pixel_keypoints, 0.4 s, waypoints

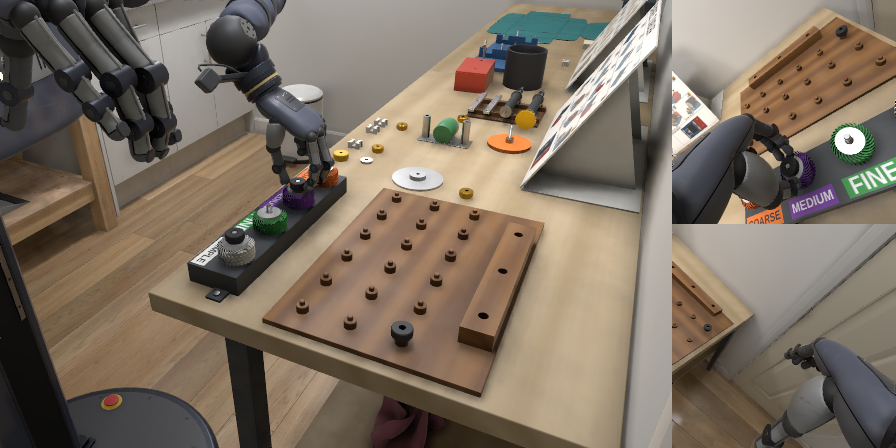R -169 -69 390, 1 86 51, 96 14 -24, 96, tips 15 -12 123, 21 106 124, 4 106 125, -13 107 122, -28 104 102. L -59 -70 890, 0 86 51, -93 -19 31, 28, tips 15 -25 124, 24 -68 125, 7 -68 126, -10 -40 66, -21 -39 60. Base. Camera 472, -1 -86 -51

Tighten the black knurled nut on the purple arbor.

R204098499 L457320498444432491478431507t500500500i501500500m499501500r500500500l500500500 B500500500
